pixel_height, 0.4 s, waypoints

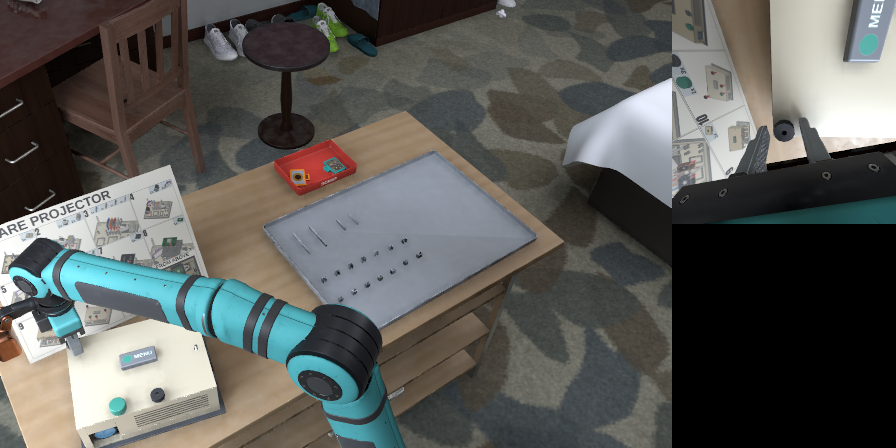R -464 1102 720, 0 100 0, 58 0 -82, 40. Camera 1216, 4 72 70, 100 -6 0

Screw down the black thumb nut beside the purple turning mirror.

R071339114500382500500
